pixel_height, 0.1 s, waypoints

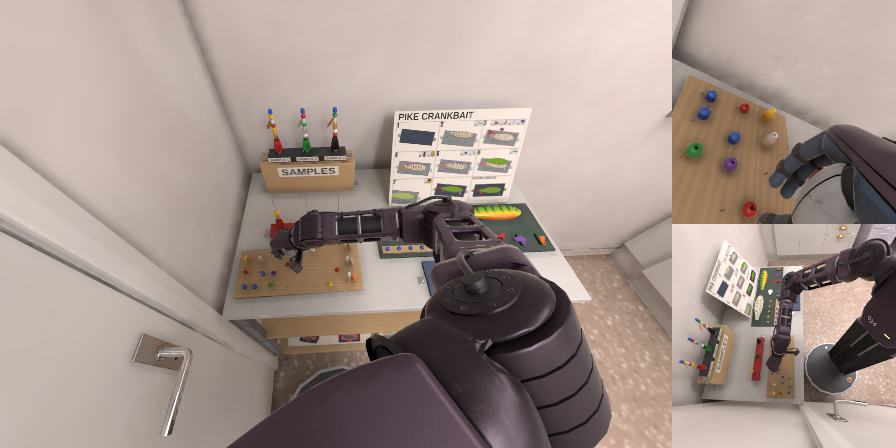R -139 615 332, 0 100 0, -90 0 43, 20, tips 13 23 105, 20 55 105, 5 55 105, -8 34 56, -18 33 50. Base. Head -34 54. Camera 669, 0 81 59, 100 0 0

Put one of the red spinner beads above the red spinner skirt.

R286257051500501501501i500500500m500500500r500500500l500500500 B500500501
